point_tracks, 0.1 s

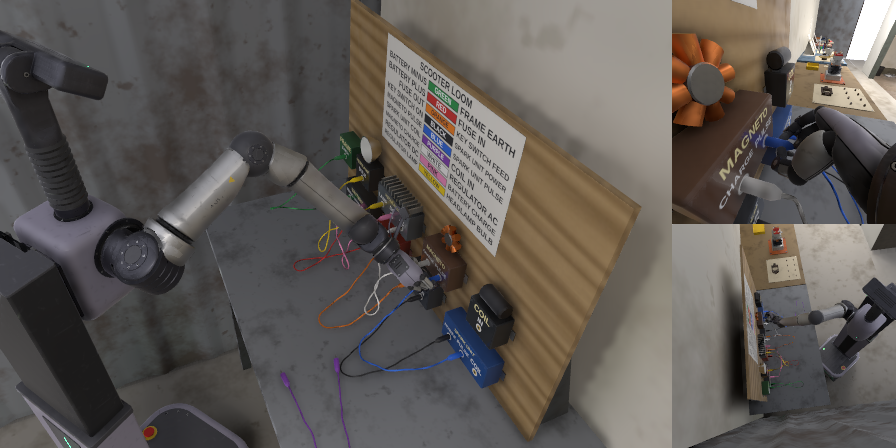R 217 130 1190, 71 40 58, 27 61 -74, 0, tips 11 29 90, 15 47 92, 5 38 53, -8 36 47. Base. Camera 1062, 0 -76 -65
0: (397.7, 262.0, 1.120)
1: (430.2, 278.0, 1.198)
2: (433.8, 284.2, 1.183)
3: (0.011, 0.029, 0.090)
4: (0.015, 0.047, 0.092)
5: (0.005, 0.038, 0.053)
6: (-0.008, 0.036, 0.047)
base: (0.000, 0.000, 0.000)

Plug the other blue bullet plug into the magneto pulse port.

0: (400.9, 259.9, 1.126)
1: (432.9, 275.8, 1.204)
2: (436.5, 282.0, 1.189)
3: (0.019, 0.053, 0.073)
4: (0.021, 0.023, 0.072)
